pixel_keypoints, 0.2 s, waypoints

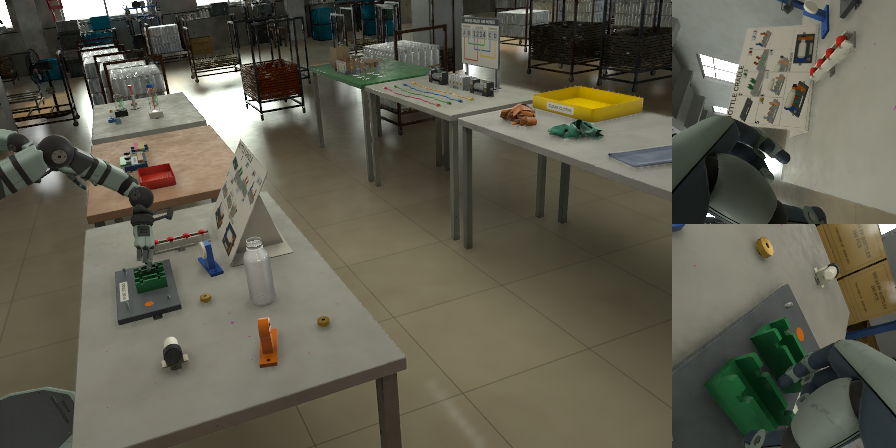R -554 120 1716, -11 94 32, 35 34 -88, 29, tips 12 10 105, 13 68 105, 5 36 57, -9 35 50. L -889 -139 2098, 47 66 58, -85 18 49, 30, tips 13 -10 105, 13 -68 105, 5 -36 62, -8 -34 55. Base. Camera 794, -10 -91 -40

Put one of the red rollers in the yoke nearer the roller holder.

R310490505310543504313553501t500499500i500501500m500500504r500499504 L230405500249443501260439499t500500500i500500500m500499499r500500500 B500500500
